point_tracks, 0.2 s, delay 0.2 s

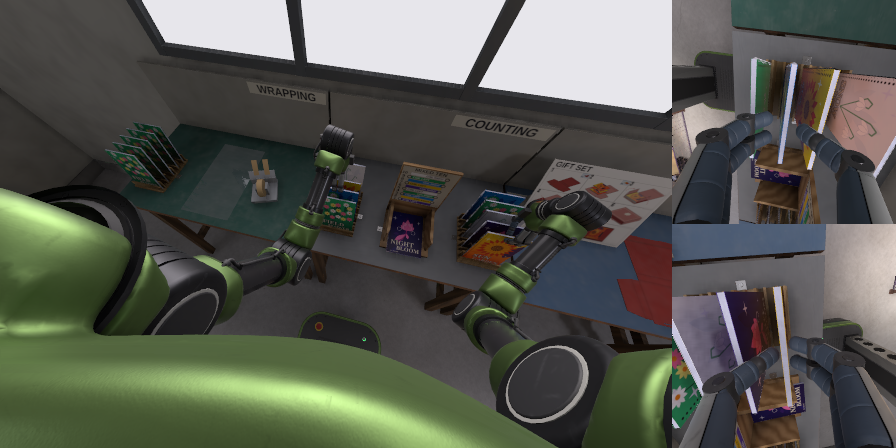R 588 43 752, -3 57 82, -25 79 -56, 10, tips 0 -14 145, 12 14 146, -12 13 147. L 14 -146 819, -2 57 82, 22 -80 56, 25, tips 0 22 146, 12 -21 147, -12 -20 146. Base. Camera 1693, 0 -47 -88
0: (537.7, 214.0, 0.654)
1: (509.3, 232.0, 0.761)
2: (511.0, 239.4, 0.744)
3: (0.000, -0.014, 0.145)
4: (0.012, 0.014, 0.146)
5: (-0.012, 0.013, 0.147)
10: (340.1, 156.4, 0.721)
11: (340.0, 178.8, 0.832)
12: (337.4, 187.5, 0.807)
13: (0.000, 0.022, 0.146)
14: (0.012, -0.021, 0.147)
15: (-0.012, -0.020, 0.146)
base: (0.000, 0.000, 0.000)

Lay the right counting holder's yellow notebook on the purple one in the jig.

0: (535.4, 215.9, 0.661)
1: (507.9, 234.7, 0.765)
2: (508.9, 239.5, 0.754)
3: (0.000, -0.009, 0.146)
4: (0.012, 0.007, 0.146)
5: (-0.012, 0.008, 0.146)
10: (340.1, 156.4, 0.721)
11: (340.0, 178.8, 0.832)
12: (337.4, 187.4, 0.807)
15: (-0.012, -0.021, 0.146)
